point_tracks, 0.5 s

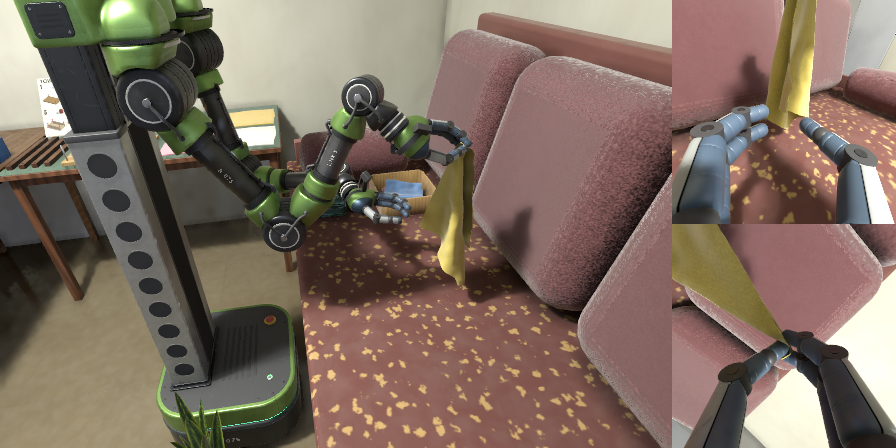R 262 -162 841, 94 10 33, 1 -97 25, 0, tips 0 -4 146, 12 5 148, -12 3 147. L 168 -24 1044, 85 34 -40, -53 49 -70, 34, tips 0 26 145, 12 -25 147, -12 -25 146. Base. Camera 1454, -5 -84 -55
0: (410.0, 136.1, 0.801)
1: (460.4, 150.1, 0.839)
2: (459.8, 141.3, 0.844)
3: (0.000, -0.004, 0.146)
4: (0.012, 0.005, 0.148)
5: (-0.012, 0.003, 0.147)
10: (359.4, 199.0, 1.092)
11: (395.3, 218.7, 1.025)
12: (403.9, 208.9, 1.063)
13: (0.000, 0.026, 0.145)
14: (0.012, -0.025, 0.147)
15: (-0.012, -0.025, 0.146)
base: (0.000, 0.000, 0.000)

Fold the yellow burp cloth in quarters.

0: (410.1, 136.3, 0.801)
1: (460.6, 150.3, 0.839)
2: (460.0, 141.5, 0.844)
3: (0.000, 0.010, 0.139)
4: (0.012, -0.008, 0.142)
5: (-0.012, -0.008, 0.142)
10: (374.4, 205.1, 1.062)
11: (413.9, 224.6, 0.999)
12: (420.9, 214.1, 1.038)
